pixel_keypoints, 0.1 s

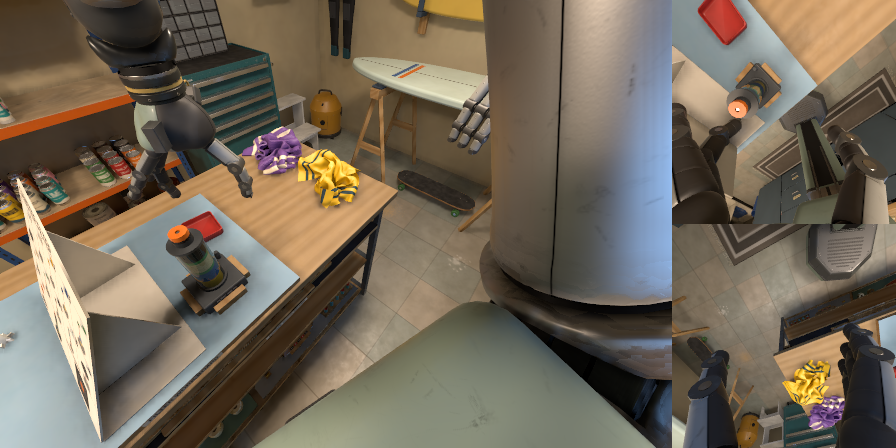R 287 -175 444, 0 67 75, -87 37 -33, 126, tips 0 -75 145, 23 74 147, 0 74 147, -23 74 147. L -211 -57 401, -1 67 74, 100 -1 2, 101, tips 0 61 146, 23 -102 129, 0 -58 147, -23 -102 129. Base. Camera 578, 0 -66 -75

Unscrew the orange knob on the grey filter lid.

R694240500679343500627372501 L311367521380475491326458544t500494500i500500500m500511500r500500500 B500500500
